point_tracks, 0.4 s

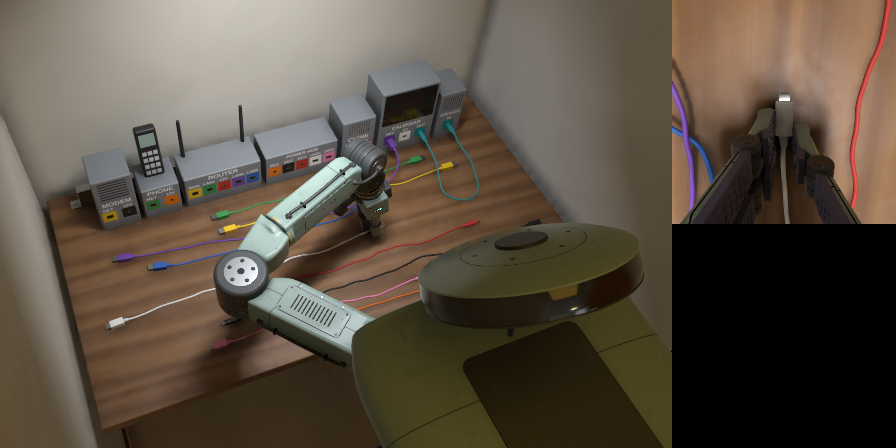R 83 4 1646, 11 54 84, 45 73 -52, 13. Base. Camera 2123, 6 -61 -79
0: (368.0, 194.5, 1.546)
1: (368.5, 219.5, 1.655)
2: (375.3, 230.1, 1.638)
base: (0.000, 0.000, 0.000)

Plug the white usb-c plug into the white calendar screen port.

0: (373.9, 185.5, 1.530)
1: (375.2, 213.6, 1.636)
2: (379.5, 220.0, 1.625)
